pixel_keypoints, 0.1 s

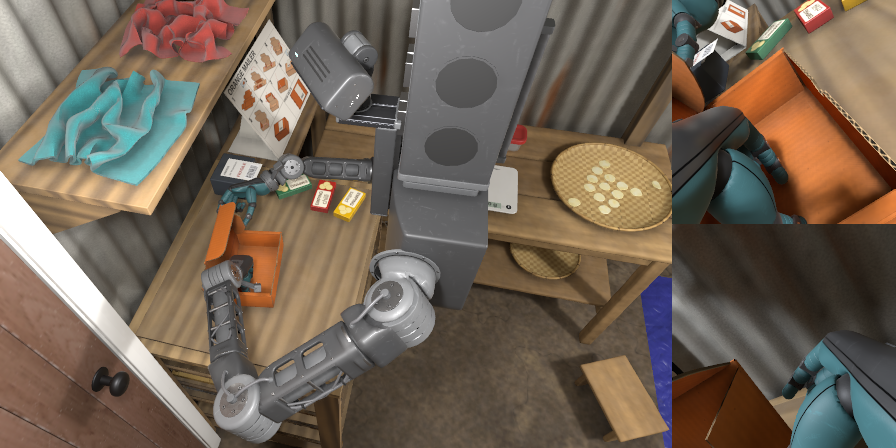R -289 -17 1363, -29 92 -25, -95 -25 20, 41, tips 14 7 124, 15 82 126, 6 43 74, -10 40 66. L -244 164 1368, 2 60 80, -7 80 -60, 20, tips 15 -23 125, 15 -72 125, 7 -43 74, -10 -40 66. Base. Camera 1216, -2 -60 -80

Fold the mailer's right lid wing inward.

R410438492402501492381489496t501500500i500500500m500500500r500500500 L407556507413601505416579508t499499500i499496501m500500500r500500500
